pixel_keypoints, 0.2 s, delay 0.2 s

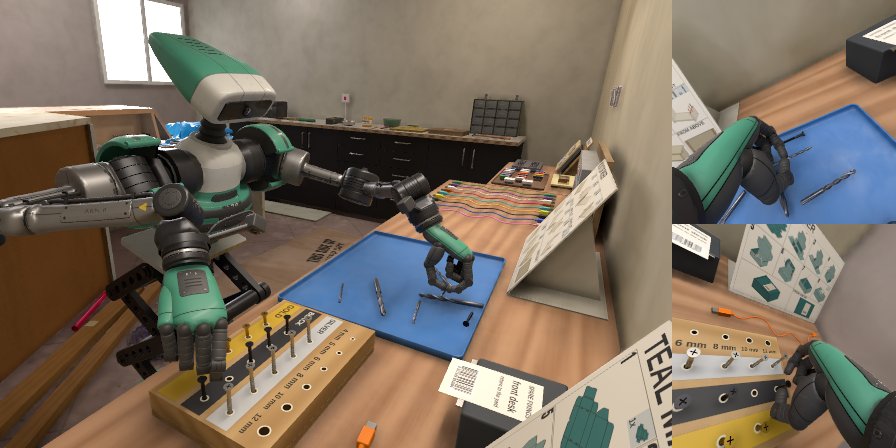R -159 189 523, -1 98 22, 43 20 -88, 12, tips 17 27 106, 18 66 108, 6 44 73, -10 40 64, -22 41 56. L 222 138 817, -11 99 12, -92 -14 37, 0, tips 18 -37 106, 20 -51 108, 6 -45 64, -10 -41 58, -22 -41 53. Base. Camera 426, 4 -95 -32

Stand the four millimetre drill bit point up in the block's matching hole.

R426512646428624638434634653t500500500i500500500m500500501r500501501l500500502 L620494559593570530603575529t500497499i501504498m500500500r500500500l500500501 B500500500
